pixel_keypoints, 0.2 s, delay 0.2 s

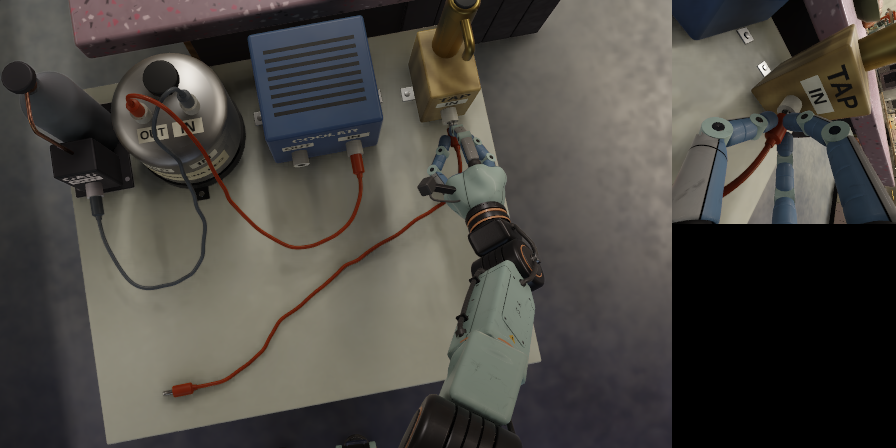R 186 -136 1055, -18 -81 56, 81 -45 -38, 11, tips 0 -16 144, 8 3 145, -13 9 145. Base. Camera 1096, 0 -12 -99

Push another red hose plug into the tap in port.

R638452503611367500622358504t499512494i490494494m514488491
